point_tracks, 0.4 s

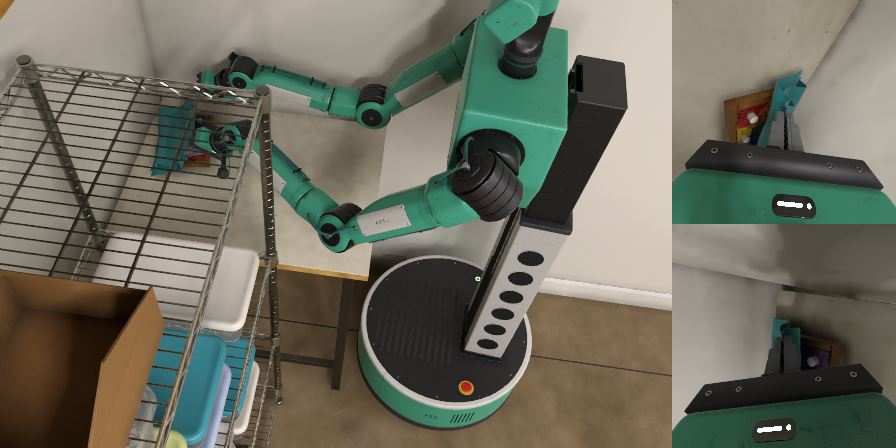R -415 -370 1925, -77 21 60, 63 27 72, 3. L -403 -200 1804, -76 13 63, -64 -30 -71, 2. Base. Camera 1416, 5 -60 -80
0: (221.1, 83.1, 1.854)
1: (190.6, 95.5, 1.917)
2: (196.8, 98.7, 1.933)
10: (217.1, 141.2, 1.728)
11: (185.4, 148.8, 1.796)
12: (191.9, 151.9, 1.812)
base: (0.000, 0.000, 0.000)

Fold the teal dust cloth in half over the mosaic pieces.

0: (234.5, 89.8, 1.875)
1: (206.9, 103.7, 1.947)
2: (214.0, 106.7, 1.964)
10: (231.4, 147.6, 1.748)
11: (202.7, 156.8, 1.825)
12: (210.1, 159.6, 1.841)
